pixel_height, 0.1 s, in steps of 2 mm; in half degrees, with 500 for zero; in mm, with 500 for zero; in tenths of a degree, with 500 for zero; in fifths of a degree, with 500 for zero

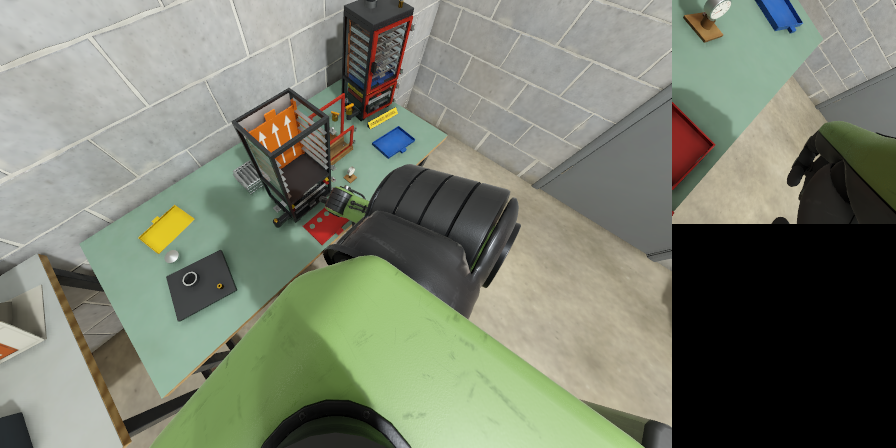R 101 739 338, 13 94 -31, 71 13 69, 19, tips 16 23 106, 17 71 107, 6 43 74, -10 40 66. Base. Head -52 65. Camera 1538, 0 91 42, 100 0 0

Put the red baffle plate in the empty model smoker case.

R363224400500500500500t500500499i499500500m500501499r500500500 B537499477
